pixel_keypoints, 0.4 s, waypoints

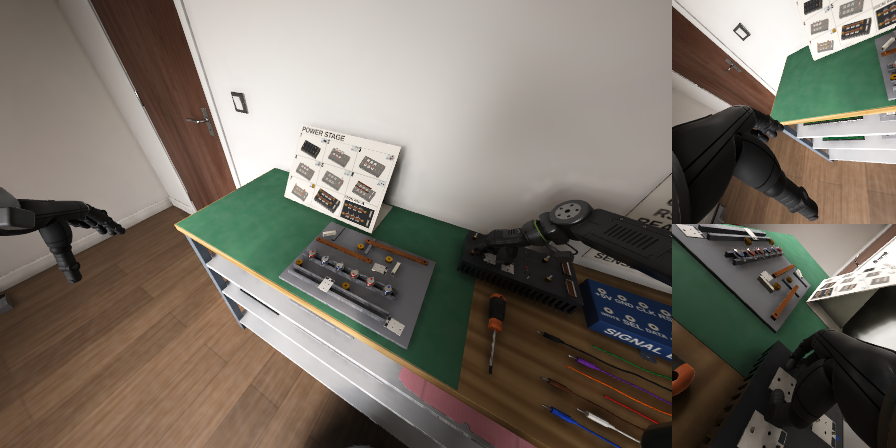R 426 102 624, 0 76 65, -87 -32 37, 15, tips 14 20 91, 14 57 92, 5 38 53, -8 35 47, -18 35 42. L -377 42 354, 0 76 65, 13 64 -75, 81, tips 13 10 103, 18 -89 104, 3 -90 105, -11 -90 102, -24 -88 86. Base. Camera 544, 0 -76 -65

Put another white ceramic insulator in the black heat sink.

R672505504655555508647551499t500506498i501492497m500500500r500500500l501499501 L195438500 B500500500
